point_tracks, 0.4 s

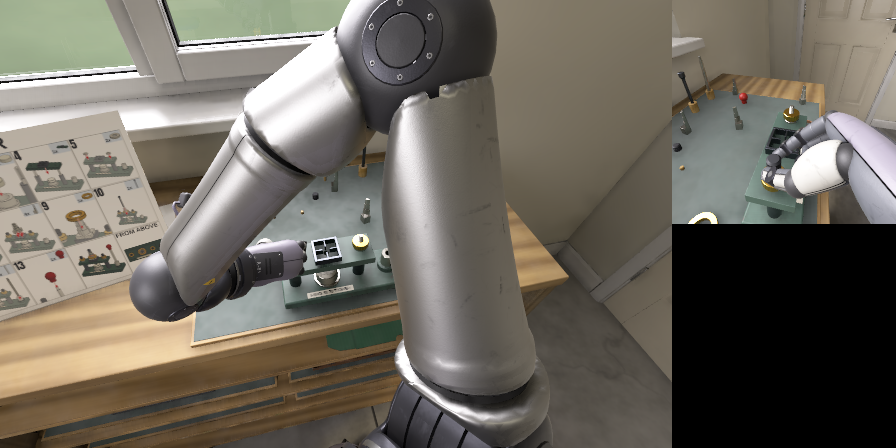R -77 34 493, -4 -7 100, 100 -2 4, 4, tips 13 28 105, 13 51 105, 5 37 57, -8 35 51. Base. Head -42 48. Camera 1338, 0 -67 -74
0: (274.9, 258.9, 0.373)
1: (278.8, 244.9, 0.492)
2: (293.8, 244.6, 0.493)
3: (0.013, 0.028, 0.105)
4: (0.013, 0.051, 0.105)
5: (0.005, 0.037, 0.057)
6: (-0.008, 0.035, 0.051)
base: (0.000, 0.000, 0.000)
head: (-0.738, 0.837)

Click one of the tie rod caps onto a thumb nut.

0: (275.8, 261.1, 0.376)
1: (280.5, 246.7, 0.495)
2: (293.2, 246.4, 0.496)
3: (0.013, 0.034, 0.103)
4: (0.014, 0.046, 0.104)
5: (0.005, 0.038, 0.056)
